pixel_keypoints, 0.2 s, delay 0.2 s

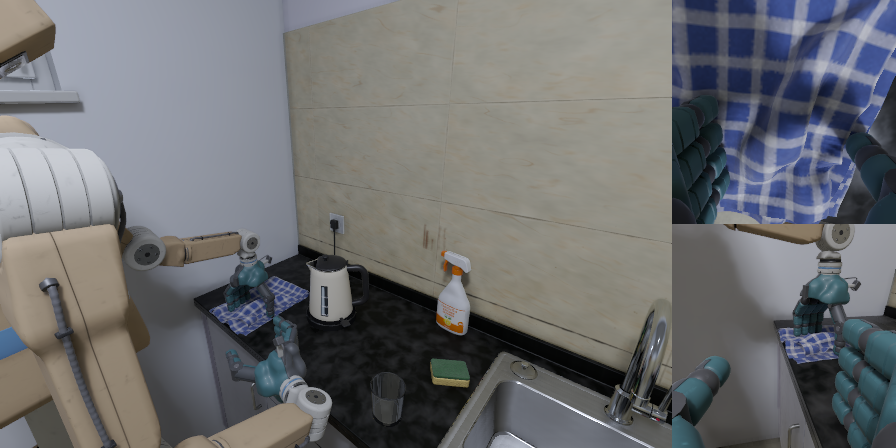R -206 324 859, -59 -22 78, 81 -22 55, 109, tips 0 -69 181, 43 66 184, 14 66 184, -14 66 184, -43 66 184. L -307 305 1208, 1 93 36, 88 17 -45, 125, tips 0 77 180, 43 -73 184, 14 -73 184, -14 -73 184, -43 -73 184. Camera 1515, -3 -94 -34

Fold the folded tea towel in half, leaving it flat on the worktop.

R442719500396697497445664502t500499500i500500500m500500500r500500500l500500499 L413579501433630500401612503t500506500i500497499m500497499r500497499l500497499
